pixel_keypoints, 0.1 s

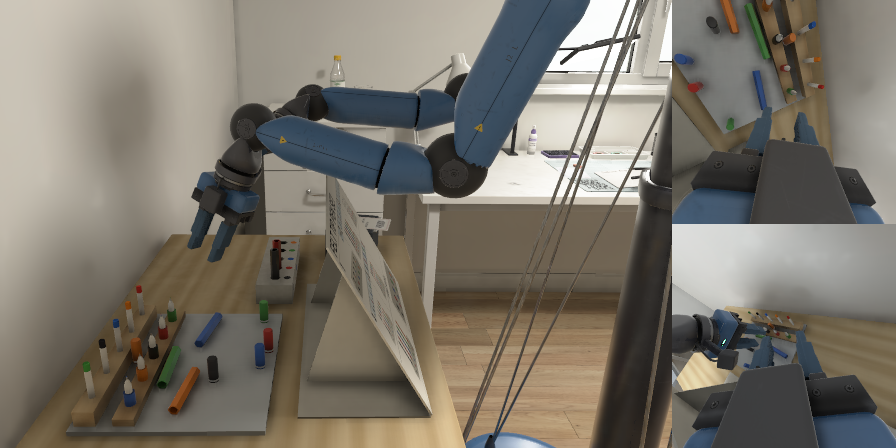R -196 -111 1085, -66 63 -41, -53 -1 85, 34. L -221 40 963, -41 87 28, -83 -48 29, 34. Base. Camera 1345, 1 -94 -35

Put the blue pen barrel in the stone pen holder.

R442365502406416500394420499 L387447502354533502380554502 B500500500
